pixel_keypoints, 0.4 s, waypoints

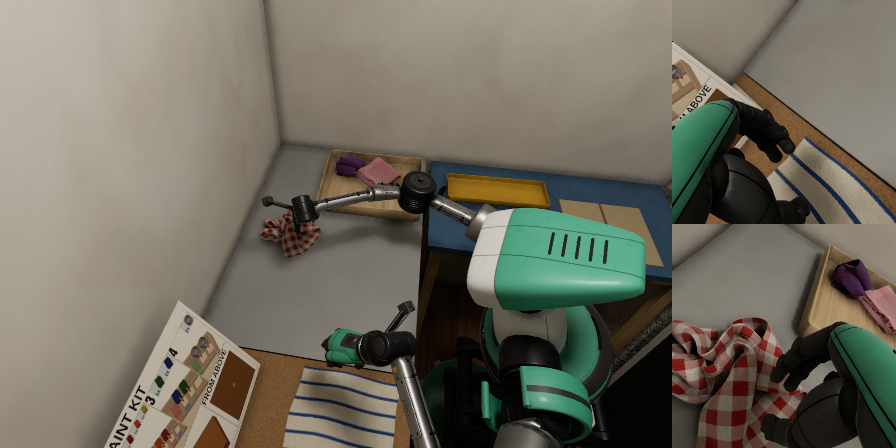R -115 4 1328, -17 63 76, 19 -74 65, 28, tips 15 25 125, 24 68 125, 6 68 126, -10 40 66, -22 39 60. L 26 304 962, 0 68 74, 85 38 -35, 40, tips 14 -19 125, 23 -74 125, 6 -74 125, -10 -40 66, -21 -39 60. Base. Camera 1861, 0 -68 -73

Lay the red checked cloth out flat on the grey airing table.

R459483498452527500457510499t500500500i500500500m500501500r500500500l500500500 L511660500523709499498688501t500500500i500500500m500500500r500500500l500500500 B500500500
